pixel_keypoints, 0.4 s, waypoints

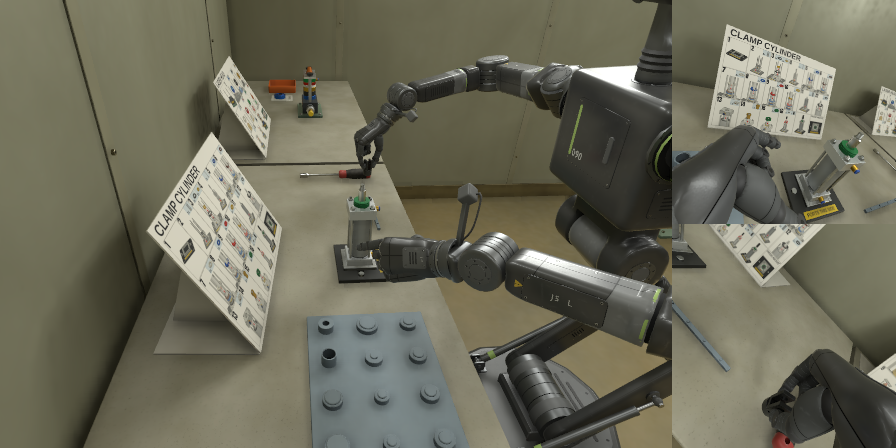R 97 -183 1334, -2 85 53, -93 17 -31, 7, tips 15 30 124, 16 60 125, 7 44 63, -10 42 56, -22 41 51. L 104 43 823, -8 0 100, 100 -3 8, 71, tips 16 12 123, 15 -105 124, 6 -43 74, -10 -40 66, -21 -39 60. Base. Camera 614, 2 -85 -53

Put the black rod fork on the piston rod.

R532347430532407433527410433t502512497i501489496m500500500r500500500l501500501 L547491556551483546519484549t499481501i500518501m500500499l500500500 B501500500
